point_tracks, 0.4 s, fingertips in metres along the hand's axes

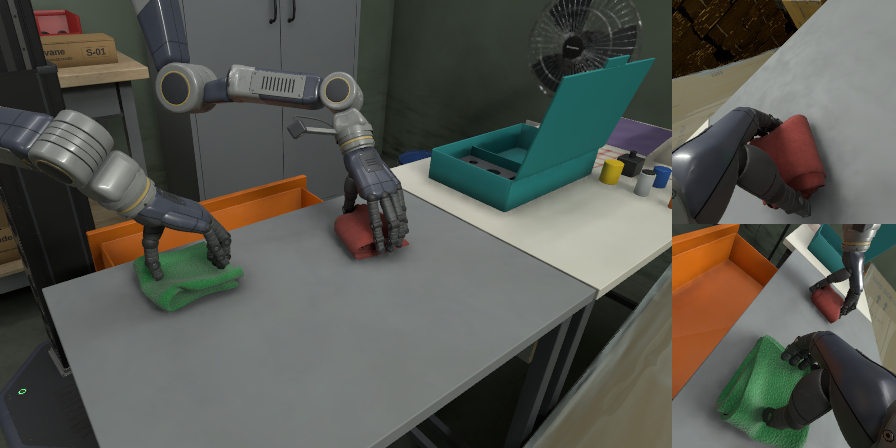R -225 59 720, -3 87 49, 81 -26 52, 69, tips 15 5 124, 21 89 125, 4 90 125, -13 90 122, -27 91 109. L 50 11 833, -2 88 47, -50 -42 76, 96, tips 15 12 123, 21 -104 125, 4 -106 125, -12 -107 122, -28 -103 103. Base. Camera 1262, 3 -87 -49
0: (174.6, 189.7, 0.661)
1: (155.0, 271.6, 0.696)
2: (213.1, 253.4, 0.743)
3 thumb: (0.015, 0.005, 0.124)
4 index: (0.021, 0.089, 0.125)
5 middle: (0.004, 0.090, 0.125)
6 ring: (-0.013, 0.090, 0.122)
7 little: (-0.027, 0.091, 0.109)
10: (367.4, 164.7, 0.777)
11: (346.3, 216.0, 0.877)
12: (383.1, 244.6, 0.790)
13 thumb: (0.015, 0.012, 0.123)
14 index: (0.021, -0.104, 0.125)
15 middle: (0.004, -0.106, 0.125)
16 ring: (-0.012, -0.107, 0.122)
17 little: (-0.028, -0.103, 0.103)
base: (0.000, 0.000, 0.000)

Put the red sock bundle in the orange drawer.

0: (174.9, 196.0, 0.665)
1: (155.3, 276.9, 0.701)
2: (213.6, 258.2, 0.748)
4 index: (0.021, 0.090, 0.125)
5 middle: (0.004, 0.089, 0.125)
6 ring: (-0.013, 0.089, 0.121)
7 little: (-0.028, 0.092, 0.109)
10: (366.6, 169.8, 0.782)
11: (345.9, 220.3, 0.882)
12: (382.3, 249.1, 0.795)
14 index: (0.021, -0.106, 0.125)
16 ring: (-0.013, -0.107, 0.121)
17 little: (-0.028, -0.105, 0.102)
